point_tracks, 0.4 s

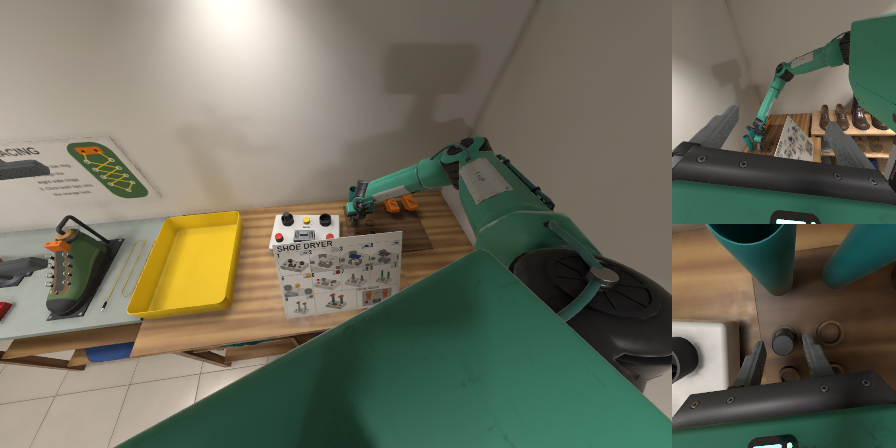R 93 -31 1022, -5 37 93, 98 -15 12, 47. L -352 -11 256, 93 -22 31, 30 92 -25, 110. Base. Head -27 52. Camera 858, 0 -61 -79
0: (359.5, 204.5, 0.911)
1: (348.3, 217.3, 1.018)
2: (362.5, 215.1, 1.026)
10: (-138.8, 238.4, 0.219)
11: (24.3, 268.3, 0.240)
12: (28.9, 164.3, 0.272)
base: (0.000, 0.000, 0.000)
head: (-0.473, 0.908)

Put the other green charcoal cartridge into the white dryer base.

0: (358.9, 205.8, 0.920)
1: (347.8, 218.2, 1.028)
2: (361.9, 216.1, 1.036)
10: (-139.3, 238.6, 0.219)
11: (24.1, 268.6, 0.239)
12: (28.6, 164.4, 0.271)
